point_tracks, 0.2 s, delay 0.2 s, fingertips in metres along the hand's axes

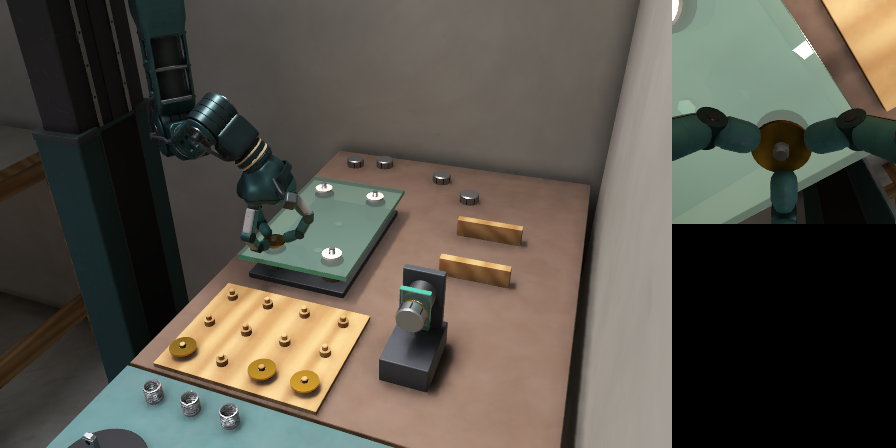R -110 33 1063, 5 87 49, -100 5 1, 32, tips 0 -26 136, 21 12 137, -20 12 136. Base. Camera 619, -3 -86 -51
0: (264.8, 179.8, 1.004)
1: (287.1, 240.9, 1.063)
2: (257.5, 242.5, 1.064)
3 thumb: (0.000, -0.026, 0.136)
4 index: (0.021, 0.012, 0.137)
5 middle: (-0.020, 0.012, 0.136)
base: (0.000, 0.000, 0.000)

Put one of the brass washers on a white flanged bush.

0: (264.4, 176.6, 1.001)
1: (288.2, 238.3, 1.059)
2: (255.8, 239.4, 1.061)
3 thumb: (0.000, -0.029, 0.136)
4 index: (0.023, 0.013, 0.137)
5 middle: (-0.022, 0.013, 0.136)
